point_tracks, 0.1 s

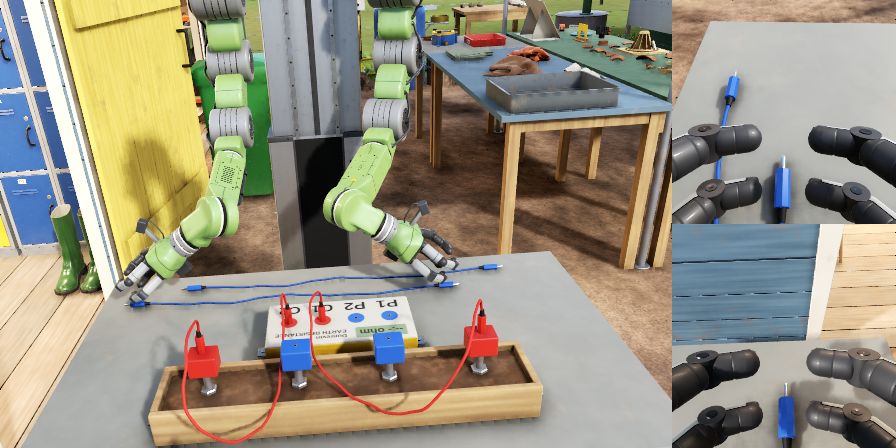R -431 128 1189, -79 57 25, -3 -43 90, 26, tips 18 -21 131, 18 21 131, -18 21 130, -18 -22 131. L 236 85 1187, 85 46 25, 3 43 -90, 26, tips 18 21 131, 18 -21 130, -18 -21 130, -18 22 130. Base. Camera 651, -6 -90 -43
0: (168.3, 252.7, 1.160)
1: (123.6, 290.8, 1.168)
2: (130.3, 279.2, 1.210)
3: (0.018, -0.021, 0.131)
4: (0.018, 0.021, 0.131)
5: (-0.018, 0.021, 0.130)
6: (-0.018, -0.022, 0.131)
10: (401.4, 237.6, 1.156)
11: (451.4, 269.6, 1.166)
12: (446.6, 258.5, 1.208)
13: (0.018, 0.021, 0.131)
14: (0.018, -0.021, 0.130)
15: (-0.018, -0.021, 0.130)
16: (-0.018, 0.022, 0.130)
base: (0.000, 0.000, 0.000)

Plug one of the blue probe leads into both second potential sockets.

0: (169.5, 256.2, 1.164)
1: (125.1, 294.3, 1.173)
2: (131.7, 282.7, 1.214)
3: (0.018, -0.021, 0.130)
4: (0.018, 0.021, 0.130)
10: (401.6, 240.4, 1.161)
11: (451.2, 272.5, 1.171)
12: (446.5, 261.5, 1.212)
13: (0.018, 0.021, 0.130)
16: (-0.018, 0.022, 0.131)
